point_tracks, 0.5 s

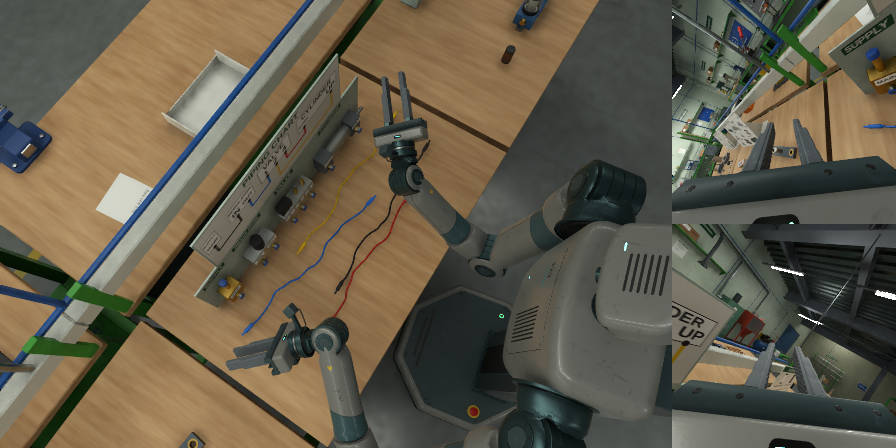R 146 -365 1209, -12 -99 7, 87 -14 -48, 34. L -242 325 1156, -89 29 36, 21 -45 87, 34. Base. Camera 1467, -4 -30 -95
0: (398.4, 125.0, 1.201)
1: (382.7, 81.7, 1.222)
2: (402.5, 75.7, 1.196)
10: (276.8, 347.6, 1.113)
11: (239.2, 349.8, 1.179)
12: (230.5, 365.2, 1.132)
base: (0.000, 0.000, 0.000)

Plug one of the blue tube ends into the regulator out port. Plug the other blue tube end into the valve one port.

0: (393.9, 153.5, 1.275)
1: (382.4, 119.7, 1.336)
2: (401.5, 115.5, 1.319)
10: (279.7, 340.8, 1.180)
11: (246.2, 344.7, 1.251)
12: (242.3, 363.4, 1.213)
